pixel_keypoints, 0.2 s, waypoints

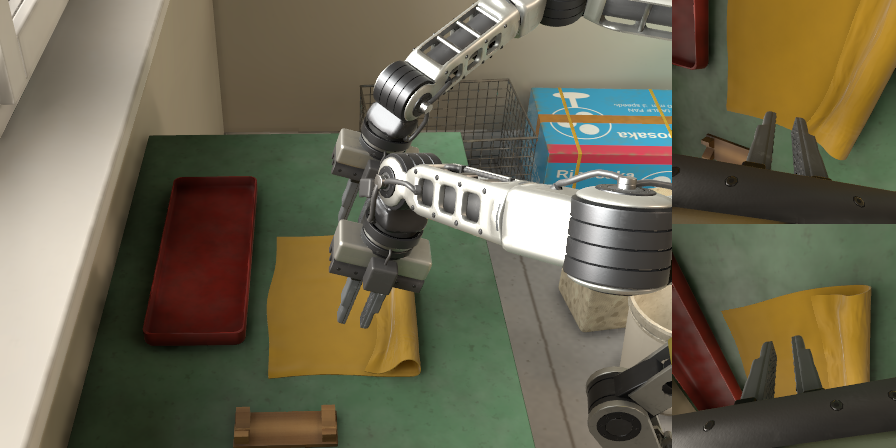R 25 -12 1294, -29 75 59, 96 24 17, 18. L 24 111 1134, -28 76 59, 96 23 17, 18. Base. Camera 1631, 0 -79 -61

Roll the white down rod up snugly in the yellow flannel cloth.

R545381498504478498530488498 L550520498533634498503623498
